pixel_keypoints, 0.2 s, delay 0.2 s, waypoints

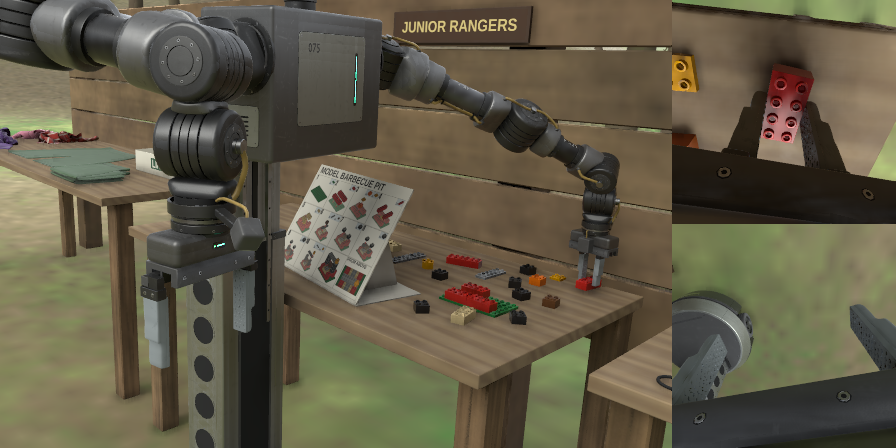R -143 121 722, -3 97 23, -58 17 -80, 110. L 649 141 1716, -3 97 24, 58 21 -79, 31. Base. Camera 541, 3 -97 -23

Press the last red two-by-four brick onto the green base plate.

R366504501 L726496466722568472719564460 B500500500
